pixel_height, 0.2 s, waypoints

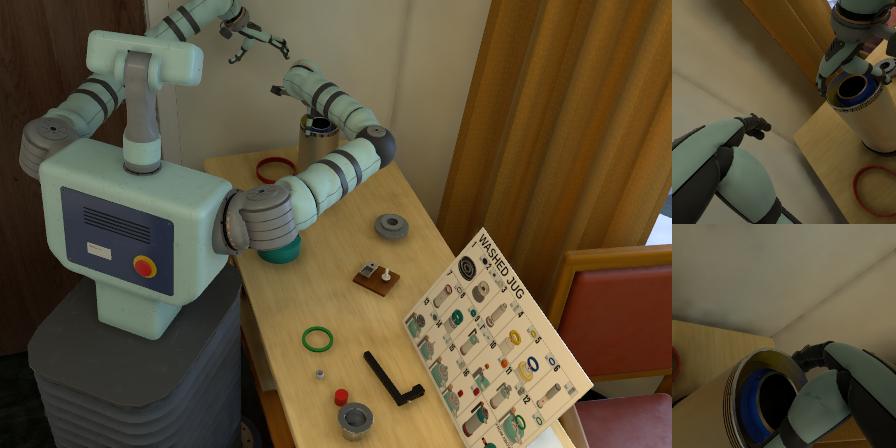R 38 1058 1558, 6 100 -3, 52 0 86, 81, tips 14 -16 101, 18 94 101, 4 93 105. L -124 948 1655, 0 100 1, -95 0 -32, 81, tips 12 31 89, 18 -110 89, 3 -111 91. Base. Camera 1290, 5 67 74, 100 -7 0

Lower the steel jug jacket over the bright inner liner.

R319125227t497522504i497475505m502481502 Lt499500500i500500500m500499500 B500500500
